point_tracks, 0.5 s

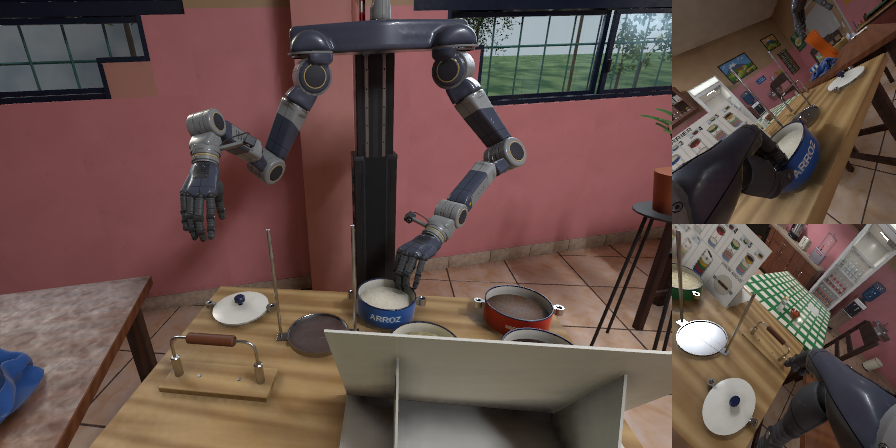R -275 0 816, 5 92 38, 4 38 -92, 96, tips 15 -12 123, 21 106 124, 4 106 125, -13 107 122, -28 104 102. L 160 148 888, -29 96 4, 67 17 73, 0, tips 16 -41 124, 18 -52 125, 5 -52 125, -12 -57 121, -29 -55 110. Base. Camera 529, -4 -92 -38
0: (204.6, 171.7, 0.771)
1: (220.9, 214.1, 0.870)
2: (207.0, 233.5, 0.763)
3: (0.015, -0.012, 0.123)
4: (0.021, 0.106, 0.124)
5: (0.004, 0.106, 0.125)
6: (-0.013, 0.107, 0.122)
7: (-0.028, 0.104, 0.102)
10: (413.8, 236.5, 0.883)
11: (401.7, 283.0, 0.895)
12: (397.4, 282.6, 0.880)
13: (0.016, -0.041, 0.124)
14: (0.018, -0.052, 0.125)
15: (0.005, -0.052, 0.125)
16: (-0.012, -0.057, 0.121)
17: (-0.029, -0.055, 0.110)
base: (0.000, 0.000, 0.000)

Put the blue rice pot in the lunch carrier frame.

0: (204.7, 171.6, 0.771)
1: (220.9, 214.1, 0.870)
2: (207.0, 233.5, 0.763)
10: (415.5, 222.4, 0.872)
11: (403.1, 269.5, 0.885)
12: (398.8, 269.0, 0.871)
13: (0.019, -0.072, 0.108)
14: (0.019, -0.034, 0.117)
15: (0.005, -0.043, 0.120)
16: (-0.012, -0.055, 0.120)
17: (-0.028, -0.051, 0.109)
